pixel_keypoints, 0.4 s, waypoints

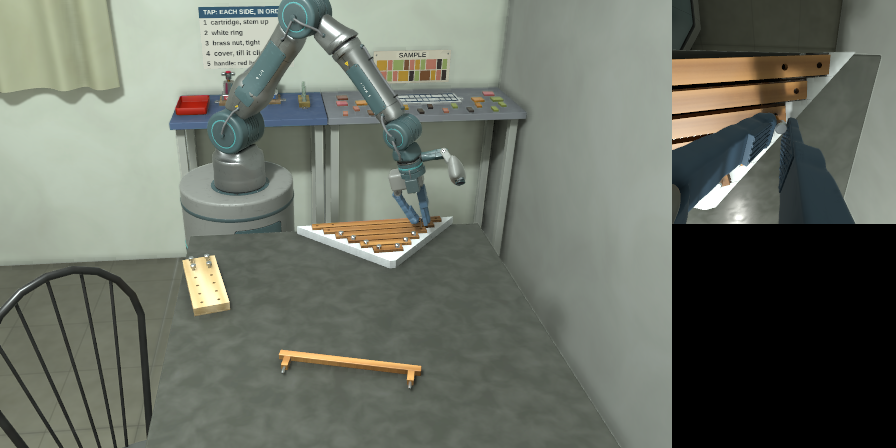R 231 -12 1689, 27 87 41, 94 -15 -29, 11. Base. Camera 1584, 0 -89 -46

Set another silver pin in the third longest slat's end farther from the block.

R576437503582498502589497503 B500500500
